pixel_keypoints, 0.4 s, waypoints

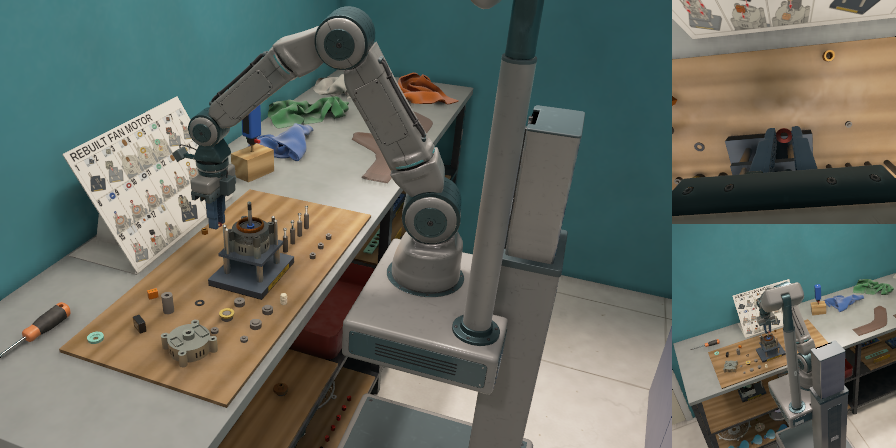R -267 -7 1475, -2 87 49, 38 -45 81, 18. Base. Camera 827, 2 -87 -49

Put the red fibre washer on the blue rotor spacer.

R408357412407443416415435414 B500500500
